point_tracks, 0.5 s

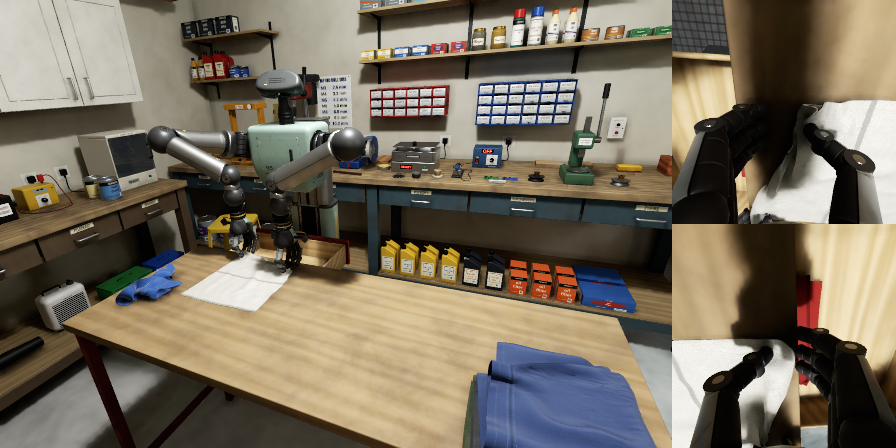R -365 109 1402, 7 92 39, 41 -39 83, 24, tips 0 -22 145, 23 20 147, 0 20 146, -23 20 147. L -175 148 1277, 6 92 39, -42 38 -82, 41, tips 0 32 145, 23 -27 147, 0 -27 146, -23 -27 147. Base. Camera 1463, -5 -93 -37
0: (238.6, 222.7, 1.355)
1: (240.4, 252.7, 1.384)
2: (247.3, 247.7, 1.420)
3: (0.000, -0.022, 0.145)
4: (0.023, 0.020, 0.147)
5: (0.000, 0.020, 0.146)
6: (-0.023, 0.020, 0.147)
10: (283.4, 233.9, 1.230)
11: (282.6, 267.7, 1.252)
12: (291.5, 259.8, 1.302)
13: (0.000, 0.032, 0.145)
14: (0.023, -0.027, 0.147)
15: (0.000, -0.027, 0.146)
16: (-0.023, -0.027, 0.147)
base: (0.000, 0.000, 0.000)

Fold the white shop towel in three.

0: (238.6, 222.8, 1.355)
1: (238.3, 254.3, 1.373)
2: (249.4, 246.3, 1.432)
3: (0.000, -0.035, 0.145)
4: (0.023, 0.034, 0.147)
5: (0.000, 0.034, 0.146)
6: (-0.023, 0.034, 0.147)
10: (284.3, 233.4, 1.235)
11: (281.8, 268.6, 1.248)
12: (293.8, 257.9, 1.316)
13: (0.000, 0.042, 0.145)
14: (0.023, -0.039, 0.147)
15: (0.000, -0.039, 0.147)
16: (-0.023, -0.039, 0.147)
